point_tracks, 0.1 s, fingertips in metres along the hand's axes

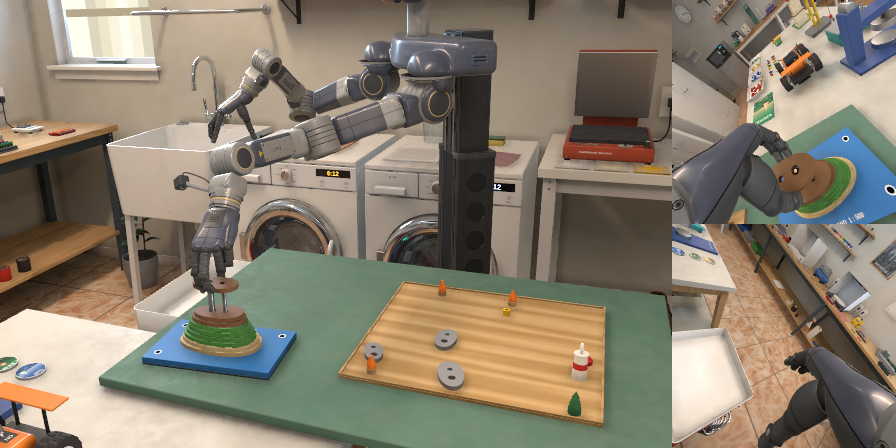R -301 -255 1922, 3 94 33, -98 10 -19, 96, tips 15 -12 123, 21 106 124, 4 106 125, -13 107 122, -28 104 102. L -234 109 1241, 5 95 32, 25 -32 91, 46, tips 15 -9 124, 24 -69 126, 6 -71 125, -10 -42 56, -22 -41 51. Base. Camera 657, -3 -94 -33
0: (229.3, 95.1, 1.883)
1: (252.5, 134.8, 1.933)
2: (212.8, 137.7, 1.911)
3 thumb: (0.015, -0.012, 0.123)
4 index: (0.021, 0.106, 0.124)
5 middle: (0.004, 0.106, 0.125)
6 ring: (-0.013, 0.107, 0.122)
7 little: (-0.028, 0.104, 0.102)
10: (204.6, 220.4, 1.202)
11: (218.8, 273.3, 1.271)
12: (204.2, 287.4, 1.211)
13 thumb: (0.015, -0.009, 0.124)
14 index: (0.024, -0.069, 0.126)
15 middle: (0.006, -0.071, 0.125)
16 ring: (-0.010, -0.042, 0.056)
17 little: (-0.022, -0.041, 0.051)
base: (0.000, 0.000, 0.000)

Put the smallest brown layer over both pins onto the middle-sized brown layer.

0: (229.2, 95.1, 1.883)
1: (252.5, 134.8, 1.933)
2: (212.8, 137.8, 1.911)
10: (205.1, 224.9, 1.206)
11: (217.6, 279.0, 1.268)
12: (206.4, 290.0, 1.221)
13 thumb: (0.016, -0.026, 0.123)
14 index: (0.023, -0.059, 0.124)
15 middle: (0.006, -0.065, 0.124)
17 little: (-0.021, -0.041, 0.052)
